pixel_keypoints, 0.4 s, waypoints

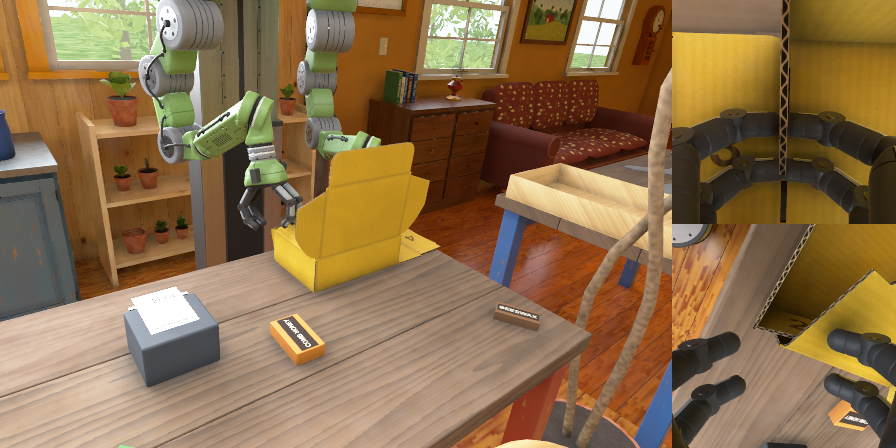R -142 2 1042, 13 97 20, 93 -5 -37, 59, tips 18 -37 138, 18 38 139, -18 38 138, -18 -38 138. L 105 65 1160, 14 98 15, -80 20 -57, 0, tips 19 6 128, 18 -9 128, -18 -5 129, -18 5 129. Base. Camera 538, 7 -91 -41

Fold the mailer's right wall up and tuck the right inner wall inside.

R432431523432511515464499511t500500501i500504501m500500500r500500500 L533479509535549512541546512t500485490i500527483m500523482r500477481 B500500500
